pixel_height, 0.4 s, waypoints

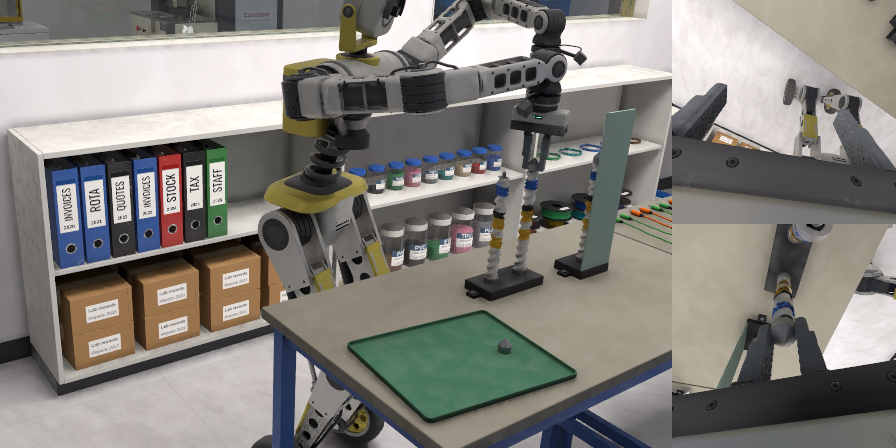R 444 463 1611, 0 100 0, -90 0 44, 23. L 522 409 1929, 0 100 0, -56 0 -83, 110. Base. Camera 741, 2 36 93, 100 -4 0

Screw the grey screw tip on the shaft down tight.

R533163278500545500477 L537107333 B500500500
